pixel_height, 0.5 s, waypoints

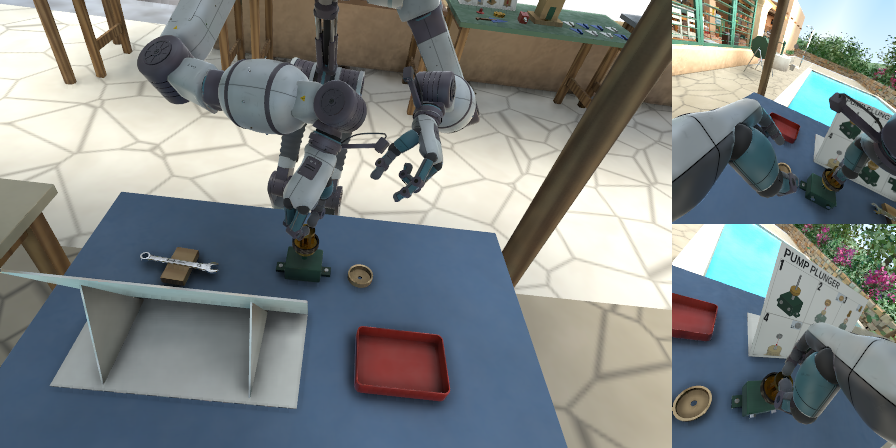R -1 582 577, 0 100 0, -56 0 -83, 0, tips 24 43 133, 27 71 135, 9 55 83. L 168 512 665, -65 64 -40, -52 1 86, 36, tips 21 -19 153, 21 -97 154, 8 -54 93. Camera 716, 7 69 72, 99 -10 0

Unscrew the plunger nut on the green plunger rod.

R305229134500409500501t501506497i501494497m500500497 L389182204500500500499t500500500i500500500m500500500
